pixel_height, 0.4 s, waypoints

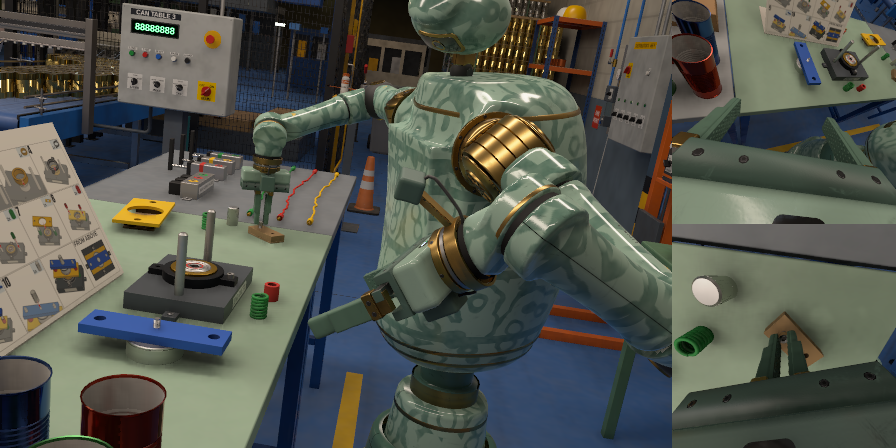R -125 429 1610, 0 100 0, 97 0 24, 11. L 50 255 673, -67 59 45, 47 -14 87, 110. Base. Camera 470, 3 25 97, 99 -13 0

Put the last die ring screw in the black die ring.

R261214051500500500489 L351300215 B500500500
